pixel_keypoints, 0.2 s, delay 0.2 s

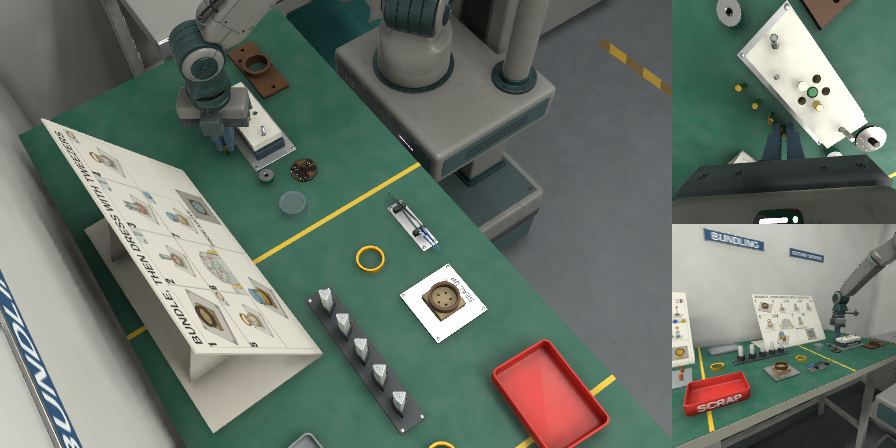R -193 -142 1194, 5 50 86, 100 1 -6, 7. Camera 980, -5 -50 -86

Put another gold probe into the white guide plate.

R374306495383375495395375495
